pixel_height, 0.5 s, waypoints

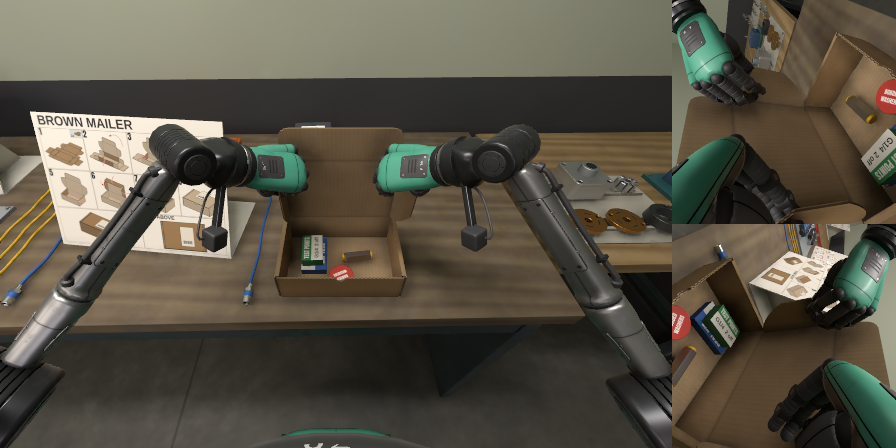R 107 351 407, 7 78 62, -99 -1 12, 32, tips 14 3 125, 21 50 125, 4 49 125, -12 50 122, -28 51 109. L -88 352 407, -8 78 62, -99 1 -13, 0, tips 15 -26 123, 20 -37 120, 5 -39 121, -13 -47 122, -27 -49 109. Base. Head 0 46. Camera 549, 0 74 67, 100 0 0

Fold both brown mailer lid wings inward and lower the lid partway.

R393212173538500500468t506558484i497474487m502486493r500498500l500498500 L288213172538501500500t504465484i498515490m501504497r500500500l500500500
